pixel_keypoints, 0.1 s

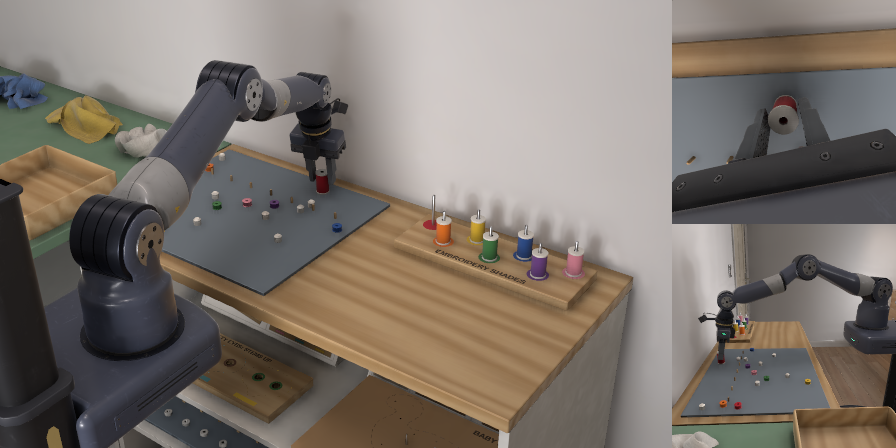R -30 -105 2080, 10 76 64, 92 18 -36, 35. Base. Camera 1009, -3 -86 -51

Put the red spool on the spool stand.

R480361500476426499495431501 B500500500
